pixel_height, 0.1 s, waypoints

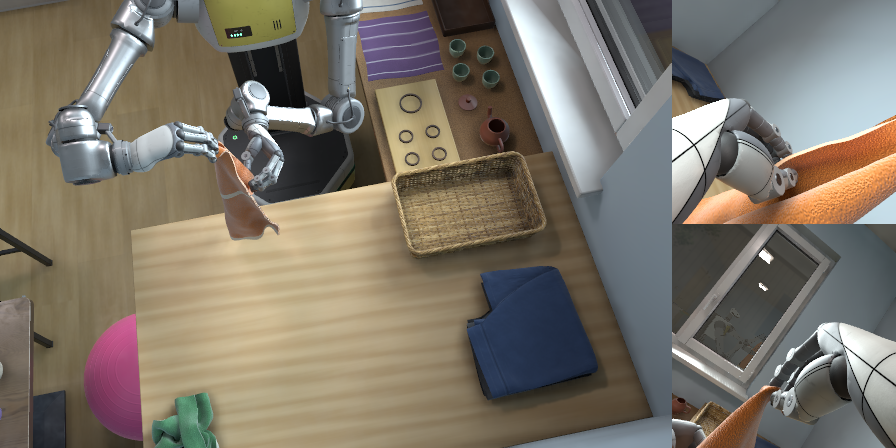R -292 1012 582, 70 70 16, 68 -72 15, 0, tips 18 45 133, 26 62 136, 6 59 135, -11 55 131. L -241 1191 597, -42 0 -91, -91 0 42, 1, tips 17 -43 133, 24 -60 135, 7 -61 134, -11 -57 131. Base. Camera 1534, -3 92 38, 100 4 0

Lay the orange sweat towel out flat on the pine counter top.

R207148522500500500500t501513496i498489496m500496498r500501500 L249180345500500500499t501490496i499507498m500503499r500499500 B500500500
